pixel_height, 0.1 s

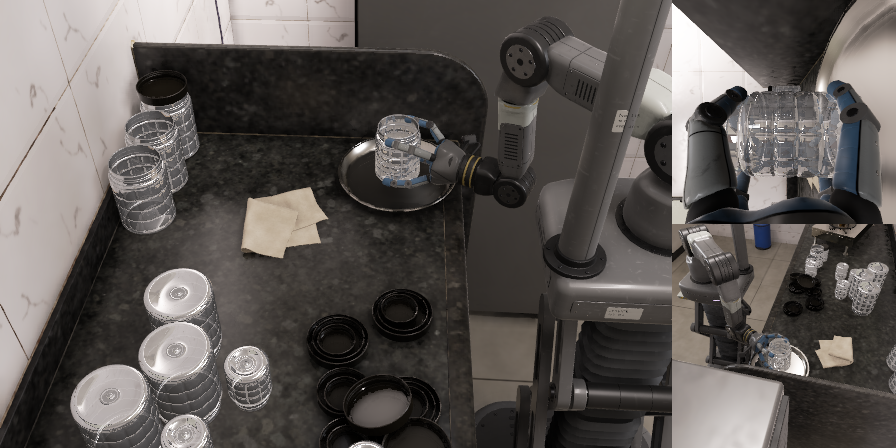R 104 904 1145, -87 1 49, -34 71 -62, 111, tips 0 -58 124, 65 0 124, 0 66 125, -58 0 124. Camera 990, -2 69 72, 100 2 0

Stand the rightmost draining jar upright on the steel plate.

R399154071500500500485t500522500i460496501m498464502r538496497
